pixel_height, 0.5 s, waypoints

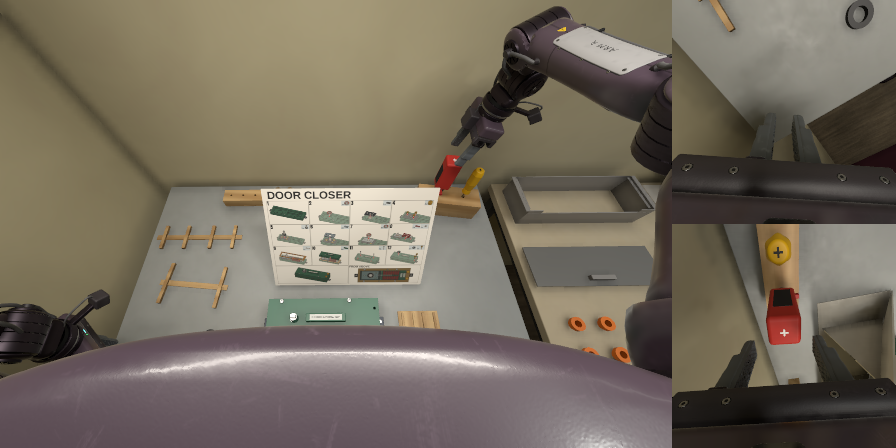R 320 512 511, -21 98 1, -9 0 -100, 62. L -488 646 55, 0 100 0, 78 0 -63, 18. Base. Head 0 60. Camera 769, 0 87 50, 100 0 0

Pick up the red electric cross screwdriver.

R455156236501503501500 L113347123 B500500500 E500500
